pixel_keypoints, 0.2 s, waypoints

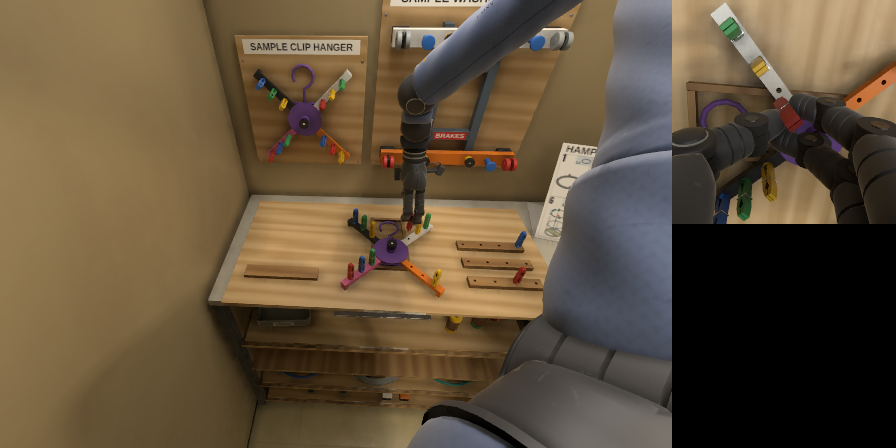R 215 -22 920, 6 83 55, -1 55 -83, 0, tips 0 -10 174, 15 13 179, -15 -1 173. Base. Head -32 41. Camera 1545, -1 -74 -67

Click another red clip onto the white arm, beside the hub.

R575435506571488505572493505t500525487i500466481m500487492 B500500500
